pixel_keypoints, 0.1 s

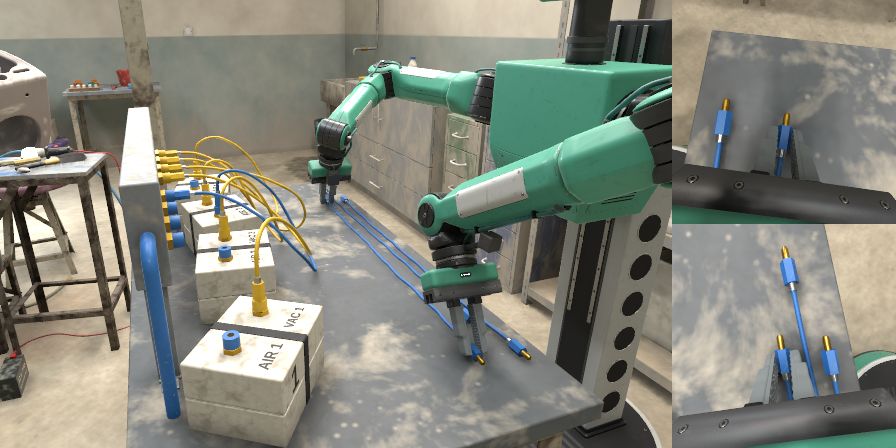R -26 -72 1434, -9 76 64, 95 -12 27, 15. L 208 185 765, 15 96 -22, -97 10 -22, 15. Base. Camera 1270, -1 -93 -36

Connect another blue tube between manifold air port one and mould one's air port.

R493397490487452492494450489 L618547495628664498641661493 B500500500
